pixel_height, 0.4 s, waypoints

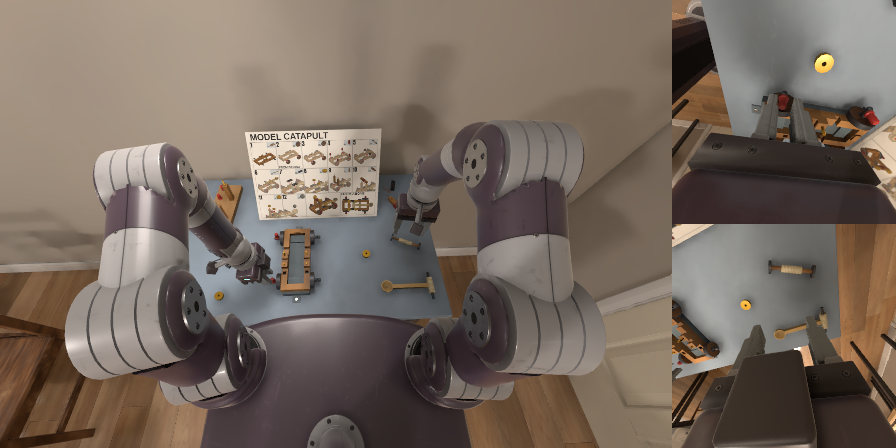R 201 638 391, 0 100 -1, 99 0 -11, 60. L -200 739 291, 21 98 1, -5 0 100, 21. Base. Head 0 57. Camera 810, 0 84 54, 100 0 0

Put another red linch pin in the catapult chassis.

R407228172 L262273091500528508500
